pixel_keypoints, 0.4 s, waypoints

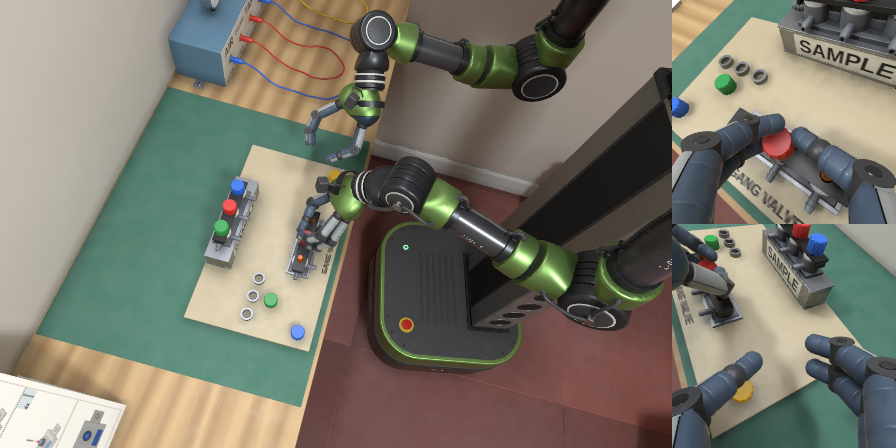R -28 -155 937, -66 69 28, -73 -69 -1, 35, tips 0 -27 145, 12 26 146, -12 25 146. L -59 17 892, -71 59 39, -29 -74 61, 11, tips 0 14 144, 12 -8 143, -12 -21 147. Camera 880, 11 -42 -90

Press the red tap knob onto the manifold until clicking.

R525317500494397500477373500t500500500i500500500m500500500 L512460513468510509470522517t500492497i500500500m500519493
